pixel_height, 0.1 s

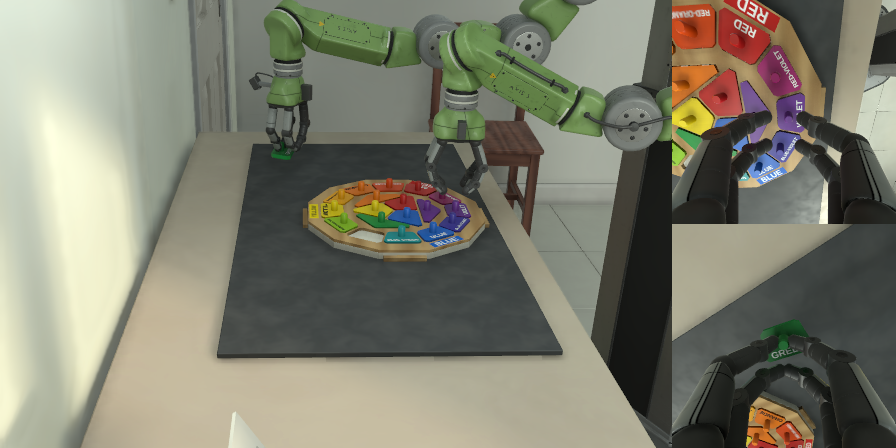R -92 549 1601, 0 100 0, 43 1 90, 7, tips 18 -12 146, 18 11 146, -18 5 144, -18 -5 144. L 229 549 1388, 0 100 0, 100 0 -3, 26, tips 19 21 146, 18 -21 147, -18 -21 146, -18 21 146. Base. Camera 632, 1 42 91, 100 -2 0

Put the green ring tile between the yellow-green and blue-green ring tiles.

R297149090500534499493t500514494i500479490m500486493r500514493 L464194083500499500499t500500500i500500500m500500500r500500500 B500500500
